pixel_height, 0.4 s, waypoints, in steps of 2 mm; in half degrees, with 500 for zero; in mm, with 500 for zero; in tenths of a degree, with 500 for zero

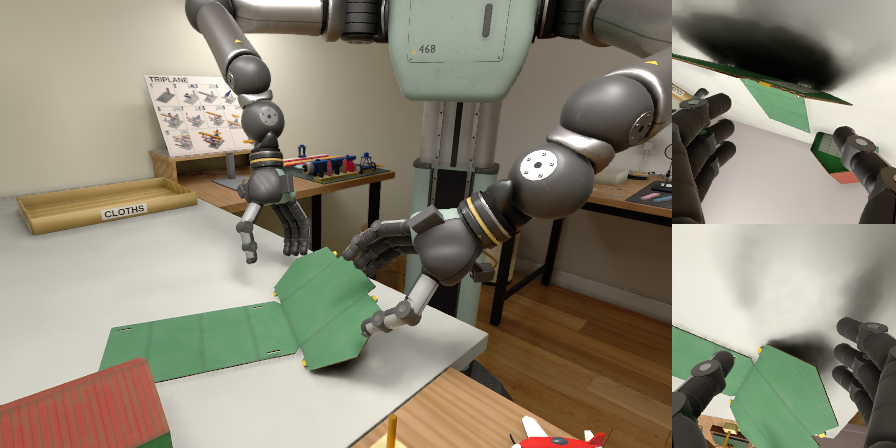R -107 283 666, 10 95 -30, 64 17 75, 84, tips 0 -52 144, 23 51 147, 0 50 146, -23 50 146. L 44 239 442, -73 65 22, 5 37 -93, 84, tips 0 52 145, 23 -51 147, 0 -50 147, -23 -50 147. Base. Camera 1139, 0 33 94, 100 -1 0

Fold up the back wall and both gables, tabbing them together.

R278262417500497501501t500500500i500500500m500500500r500500500 L378305438535470494501t500500500i500500500m500500500r500500500 B500500500
